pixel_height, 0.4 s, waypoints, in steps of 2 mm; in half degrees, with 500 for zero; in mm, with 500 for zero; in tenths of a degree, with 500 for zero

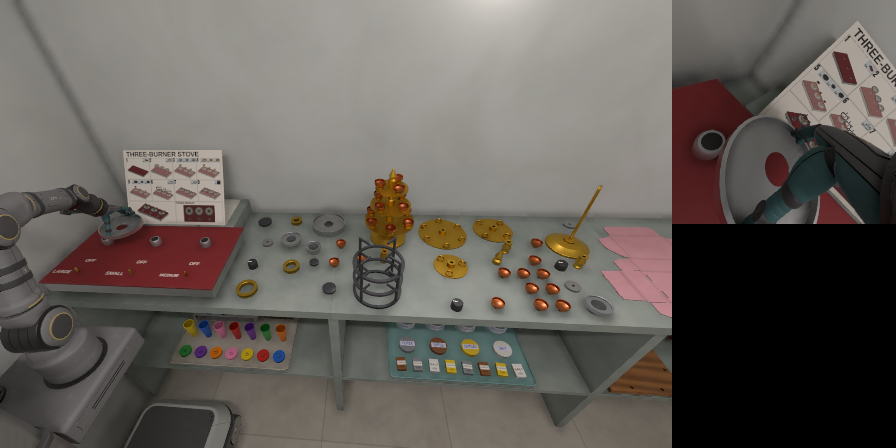R -839 664 881, -1 100 -5, 11 5 99, 81, tips 15 -15 102, 20 107 94, 3 107 97. Base. Camera 1678, -3 61 79, 100 4 0

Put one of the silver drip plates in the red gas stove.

R119225508500501500500t500488494i501506495m500506497 B500523500
